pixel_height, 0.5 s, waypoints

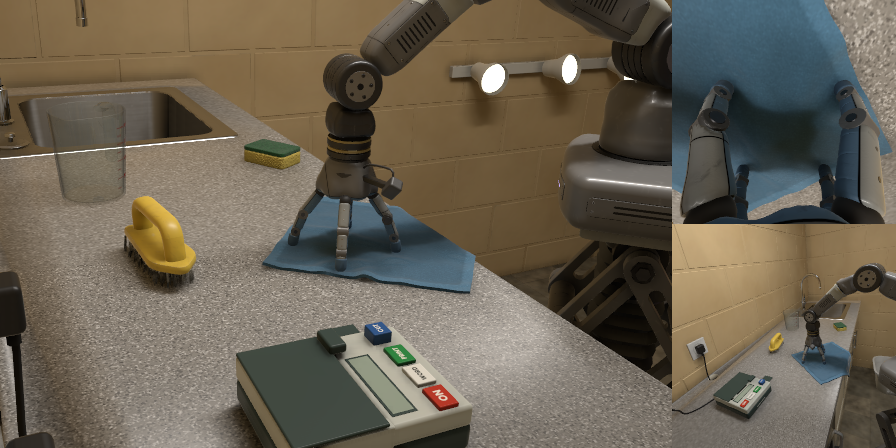R 26 414 949, -1 100 0, -100 -1 7, 126, tips 0 -73 123, 73 0 123, 0 72 123, -73 0 123. Camera 428, 1 38 93, 100 -4 0

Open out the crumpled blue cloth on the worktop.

R307250011500460501500t500503501i500500500m500500500r501500500
